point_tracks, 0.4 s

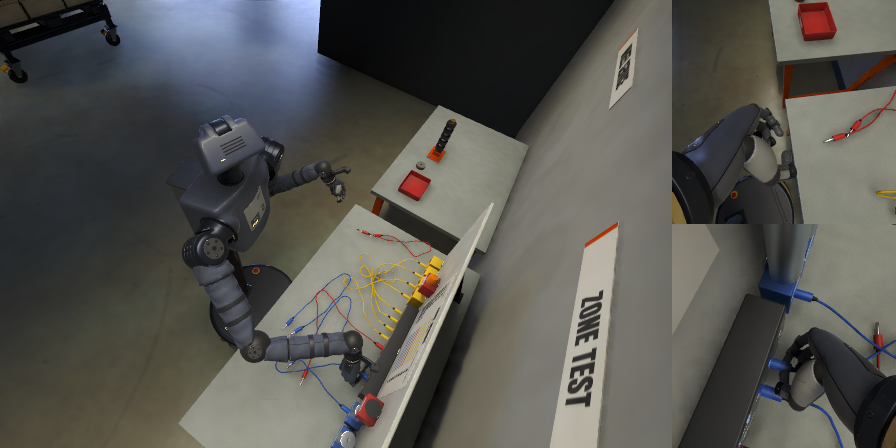R 101 560 1168, 49 40 78, -56 83 -7, 2, tips 16 35 105, 18 59 107, 6 45 63, -10 42 56, -22 41 51. L 31 -111 1511, 22 90 37, -30 42 -86, 14, tips 17 -27 107, 17 -67 108, 6 -44 74, -10 -40 66, -21 -39 59. Base. Camera 1311, 11 -56 -82
0: (347.2, 371.8, 1.075)
1: (363.6, 370.2, 1.169)
2: (360.3, 375.3, 1.167)
3: (0.016, 0.035, 0.105)
4: (0.018, 0.059, 0.107)
5: (0.006, 0.045, 0.063)
6: (-0.010, 0.042, 0.056)
7: (-0.022, 0.041, 0.051)
10: (336.0, 176.4, 1.466)
11: (340.3, 201.4, 1.496)
12: (342.3, 198.9, 1.525)
13: (0.017, -0.027, 0.107)
14: (0.017, -0.067, 0.108)
15: (0.006, -0.044, 0.074)
16: (-0.010, -0.040, 0.066)
17: (-0.021, -0.039, 0.059)
base: (0.000, 0.000, 0.000)

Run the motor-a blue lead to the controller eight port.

0: (345.9, 371.4, 1.075)
1: (362.3, 369.9, 1.169)
2: (359.4, 374.6, 1.168)
3: (0.020, 0.050, 0.097)
4: (0.022, 0.042, 0.097)
5: (0.006, 0.045, 0.062)
7: (-0.021, 0.041, 0.051)
10: (336.5, 176.6, 1.467)
11: (340.8, 201.7, 1.497)
12: (342.7, 199.2, 1.526)
13: (0.017, -0.026, 0.106)
base: (0.000, 0.000, 0.001)
